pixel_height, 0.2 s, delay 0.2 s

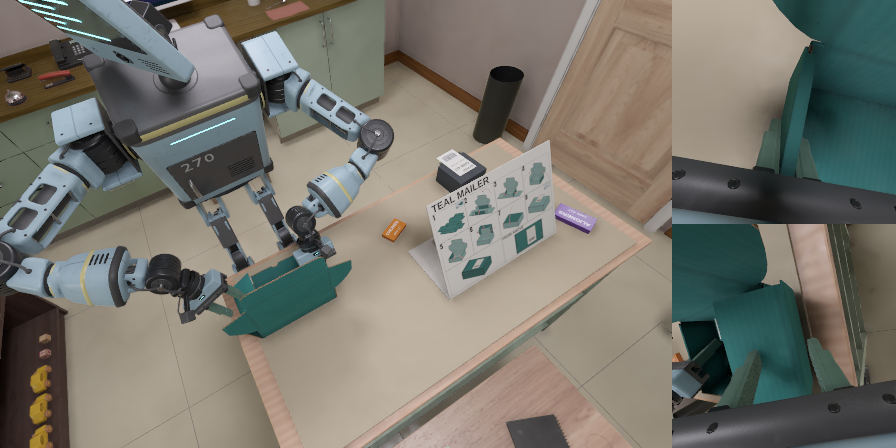R -349 813 364, 53 85 -2, -77 47 -42, 53. L -119 889 470, 23 89 -40, -87 1 -49, 9. Base. Camera 917, -8 79 60, 100 10 0

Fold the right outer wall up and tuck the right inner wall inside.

R242303098499500503500 L326281008497500498491 B500500500
